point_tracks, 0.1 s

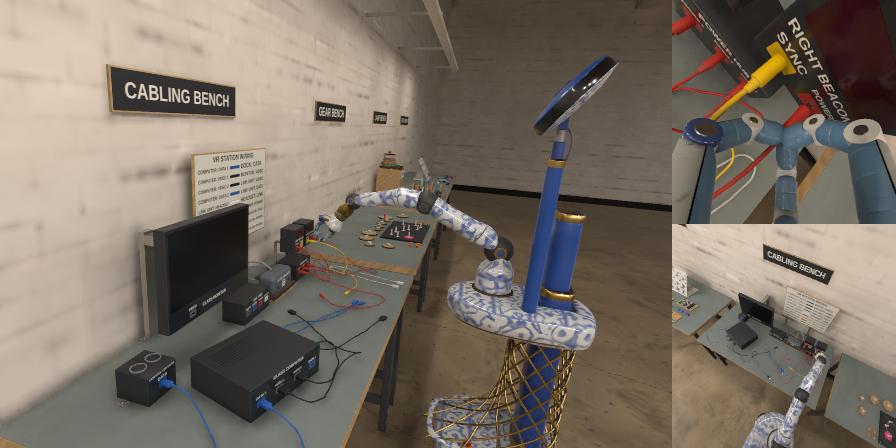R -80 70 1910, -63 67 38, -3 -51 86, 0, tips 0 -8 133, 5 4 130, -7 7 134. Base. Camera 702, 6 -97 -24
0: (334.1, 220.6, 1.864)
1: (317.7, 239.3, 1.901)
2: (317.8, 236.9, 1.918)
3: (0.000, -0.008, 0.133)
4: (0.005, 0.004, 0.130)
5: (-0.007, 0.007, 0.134)
base: (0.000, 0.000, 0.000)

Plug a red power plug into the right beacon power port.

0: (333.6, 220.5, 1.864)
1: (317.2, 240.4, 1.892)
2: (317.3, 235.4, 1.928)
3: (0.000, 0.015, 0.111)
4: (-0.018, -0.010, 0.103)
5: (0.021, -0.012, 0.099)
